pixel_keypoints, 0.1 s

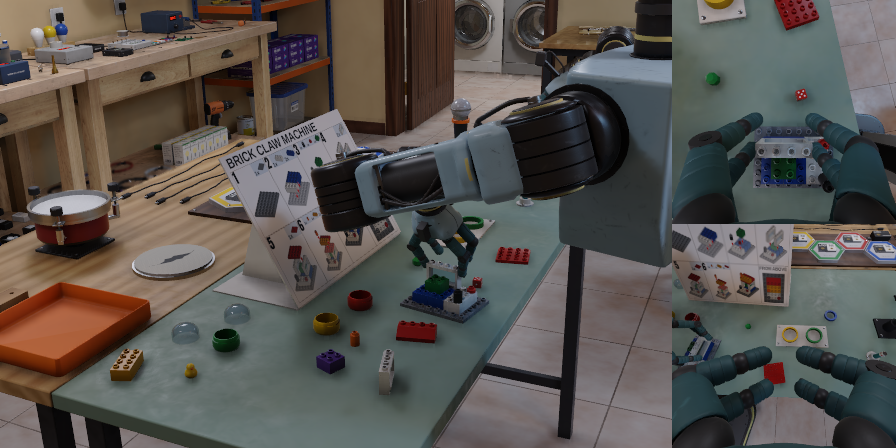R 368 -185 1644, -61 60 53, 41 -33 85, 20, tips 19 -18 109, 19 18 109, -19 18 109, -19 -18 109. L 202 63 1532, 30 71 64, 80 18 -58, 43, tips 19 30 131, 19 -30 131, -19 -36 132, -19 36 132. Base. Camera 669, -4 -94 -35

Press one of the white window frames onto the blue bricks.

R734293501685361499690352502t500500500i500499500m500500500r500500500 L595488502627565501594553503t500500500i500500500m500545484r500455484
